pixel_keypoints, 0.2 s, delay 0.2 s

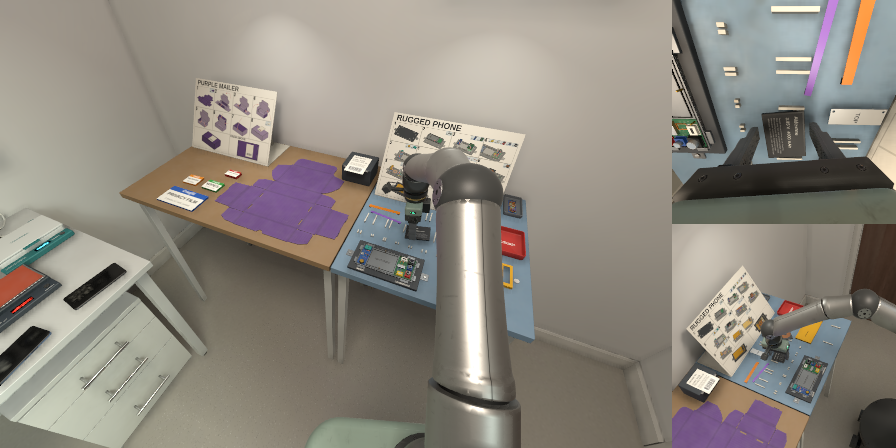R 255 13 930, 14 76 63, 31 -64 70, 71. Base. Camera 691, 0 -71 -70

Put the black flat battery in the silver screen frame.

R578463506575519512578496500
